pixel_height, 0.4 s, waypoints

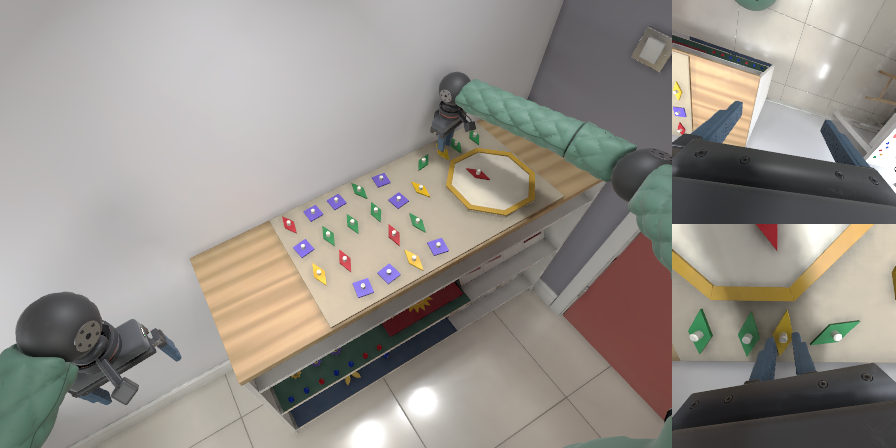R 269 944 955, 0 100 0, -73 0 -68, 23. L -376 667 186, 0 100 0, -83 0 -55, 110. Base. Camera 990, -6 82 57, 100 8 0

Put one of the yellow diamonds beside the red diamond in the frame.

R442147027500500499500 L139373323 B500500500
